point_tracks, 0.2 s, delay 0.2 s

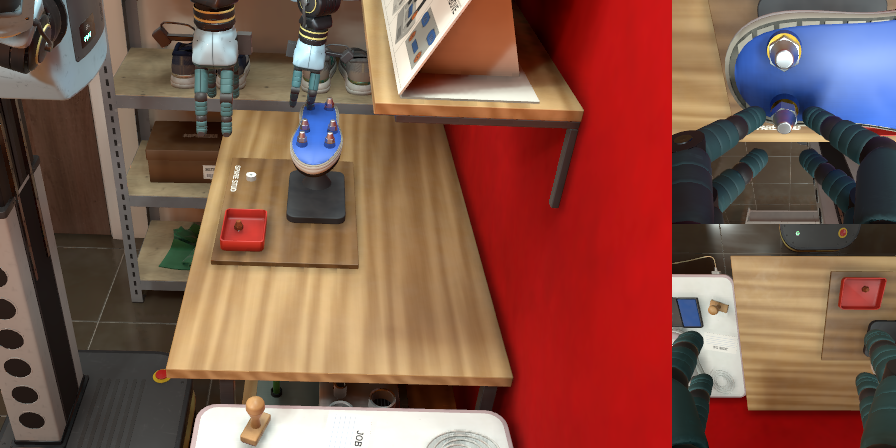R -183 -181 1165, -5 82 57, -2 -57 82, 112, tips 19 -66 131, 19 66 131, -19 66 131, -19 -66 131. L -74 -275 1630, -18 81 56, -1 57 -82, 25, tips 19 21 131, 19 -21 131, -19 -20 131, -19 20 131. Base. Camera 940, 5 -82 -57
0: (214.4, 32.6, 1.097)
1: (213.1, 126.6, 1.111)
2: (222.2, 89.0, 1.219)
3: (0.019, -0.066, 0.131)
4: (0.019, 0.066, 0.131)
5: (-0.019, 0.066, 0.131)
6: (-0.019, -0.066, 0.131)
10: (310.0, 45.4, 1.562)
11: (300.7, 101.7, 1.611)
12: (301.6, 92.6, 1.649)
13: (0.019, 0.021, 0.131)
14: (0.019, -0.021, 0.131)
15: (-0.019, -0.020, 0.131)
16: (-0.019, 0.020, 0.131)
base: (0.000, 0.000, 0.000)

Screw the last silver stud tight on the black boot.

0: (214.2, 32.6, 1.097)
1: (213.1, 126.6, 1.111)
2: (222.1, 89.1, 1.219)
10: (310.5, 45.4, 1.561)
11: (313.6, 102.9, 1.608)
12: (296.0, 97.3, 1.626)
15: (-0.019, -0.021, 0.131)
